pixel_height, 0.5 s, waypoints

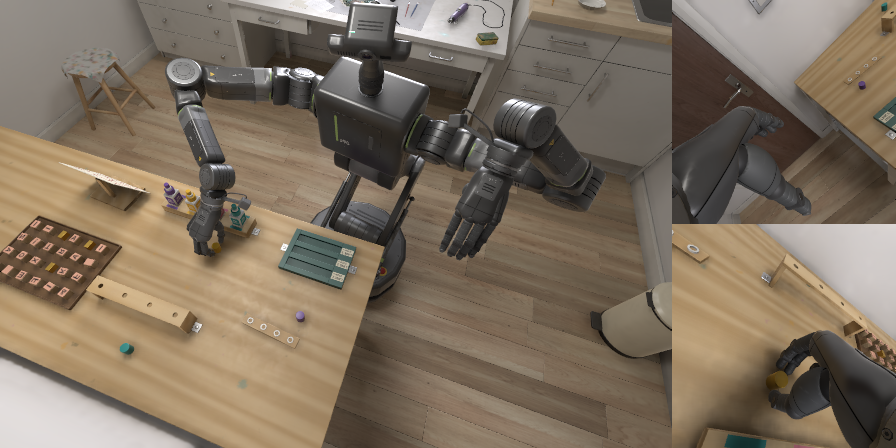R -336 876 492, 0 100 0, -51 0 -86, 30, tips 15 26 124, 23 71 125, 6 70 125, -10 40 66, -21 39 59. L 258 566 367, 0 100 0, 50 0 86, 96, tips 15 12 123, 21 -106 124, 4 -106 125, -13 -107 122, -28 -104 102. Base. Camera 901, 2 84 55, 100 -2 0

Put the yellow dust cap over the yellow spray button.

R215245021500500500485t500508500i500492500m500490500r500500499l501500500 L456226335
